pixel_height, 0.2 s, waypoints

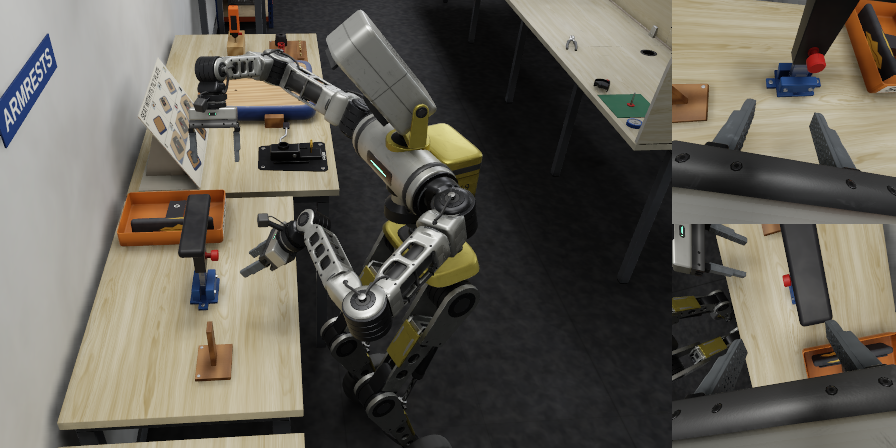R -275 836 1331, 3 92 -39, -100 0 -8, 90. L -182 1015 1150, -73 67 14, 19 0 98, 62. Base. Camera 1171, 1 61 79, 100 -2 0

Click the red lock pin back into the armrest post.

done
